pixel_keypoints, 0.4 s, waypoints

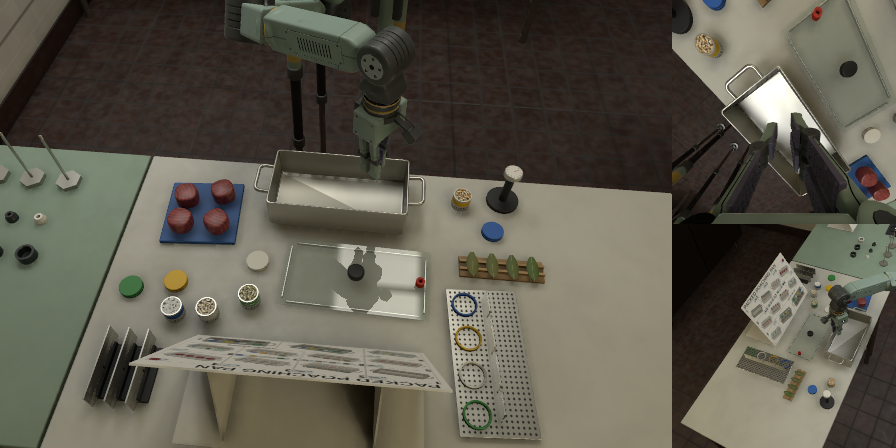R 75 -117 1006, 0 57 82, -68 60 -42, 16. Base. Camera 933, 0 -57 -82

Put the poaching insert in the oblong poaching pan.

R563381504564441500548449507
